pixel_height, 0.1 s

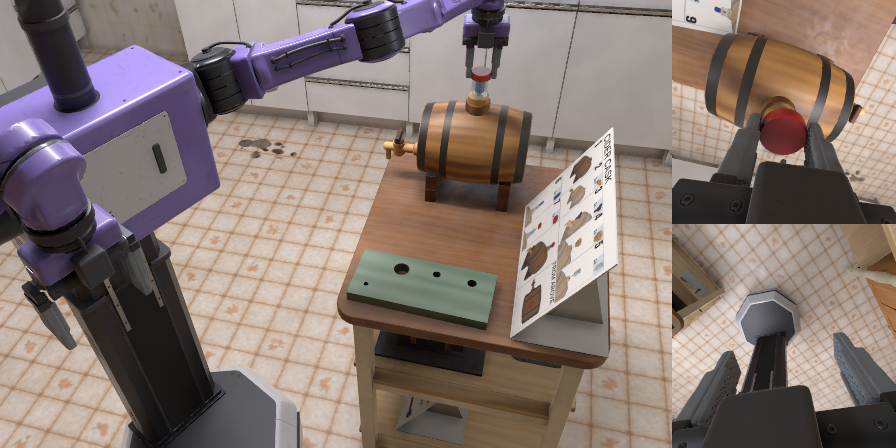R -312 562 478, 0 100 0, -67 0 -74, 94. L 276 740 1270, -1 100 0, -99 -1 16, 45. Base. Camera 1098, -5 68 73, 100 7 0

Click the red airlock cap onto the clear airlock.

R103307535500500500500 L482061362500500499490 B500500500
